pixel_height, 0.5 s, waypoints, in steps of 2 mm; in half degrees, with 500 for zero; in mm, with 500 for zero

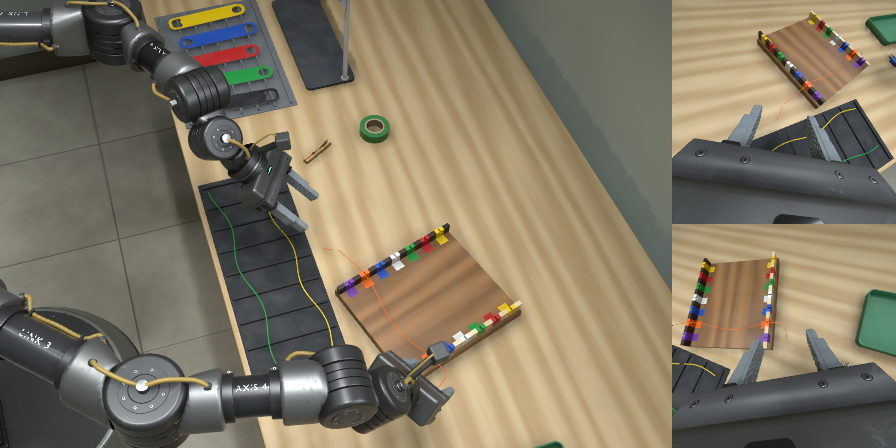R 161 1172 543, 45 75 48, 73 -1 -68, 60. L -36 1175 868, 71 68 -18, -25 1 -97, 60. Camera 2090, 1 81 58, 100 -2 0

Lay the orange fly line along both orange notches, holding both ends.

R428379458500500500500 L305209457500500500500
